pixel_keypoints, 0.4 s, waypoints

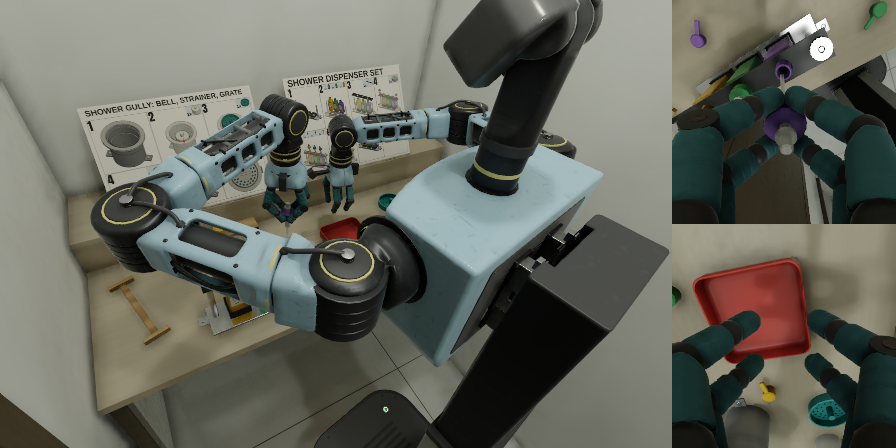R 3 -61 1044, -6 75 66, -34 -64 69, 31, tips 18 -24 131, 19 24 131, -19 24 131, -19 -24 131. L -106 -26 792, -6 75 66, 100 7 2, 0, tips 19 8 129, 19 -8 129, -19 -8 129, -19 9 129. Base. Camera 778, 6 -75 -66

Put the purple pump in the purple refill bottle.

R503414500504476497497458503t500500500i500500500m500500500r500500500 L449446552455510547446510547t500496498i500508497m500508497r500491496 B500500500
